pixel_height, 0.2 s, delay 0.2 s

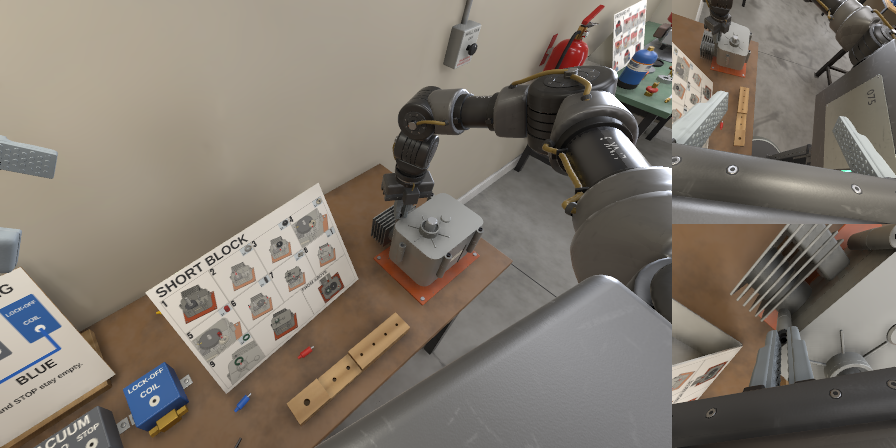R 166 634 567, 0 100 0, 99 0 12, 9. L -192 140 140, 78 57 26, 47 -26 -84, 110. Base. Camera 805, 0 77 64, 100 0 0

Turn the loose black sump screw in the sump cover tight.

R399212170499611500492 L013194664 B500500500
